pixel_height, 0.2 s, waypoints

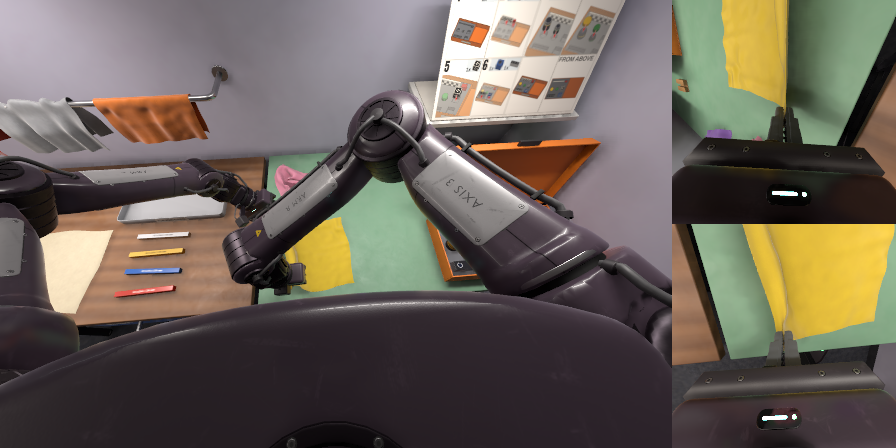R -125 641 157, 6 99 12, 99 -7 9, 2. L -182 658 371, 58 82 0, -81 57 -14, 2. Base. Head -6 62. Camera 709, 0 88 47, 100 0 0

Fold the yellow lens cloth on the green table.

R292279068499501500498 L282216052500501500498 B500500505
